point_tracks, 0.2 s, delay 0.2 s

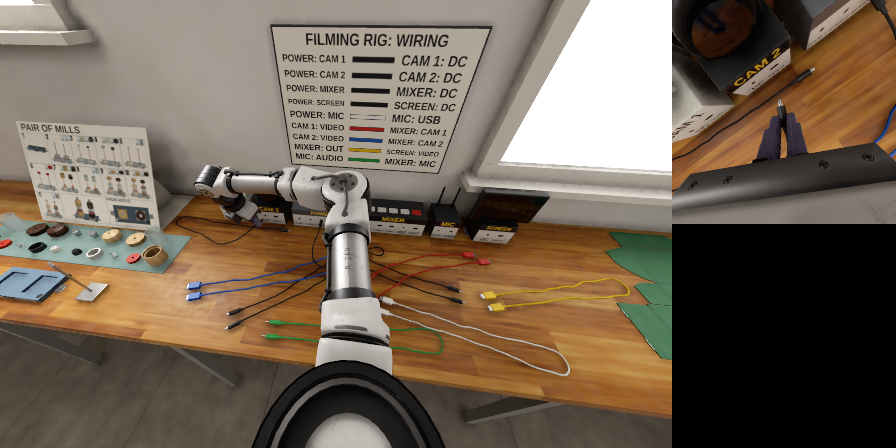R -270 -5 760, 19 46 87, 86 35 -37, 10. Base. Camera 1459, 0 -72 -70
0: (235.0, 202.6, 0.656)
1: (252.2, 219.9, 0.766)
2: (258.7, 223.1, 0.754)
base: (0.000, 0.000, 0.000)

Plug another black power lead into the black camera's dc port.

0: (235.1, 205.3, 0.665)
1: (248.6, 222.1, 0.774)
2: (254.1, 222.7, 0.772)
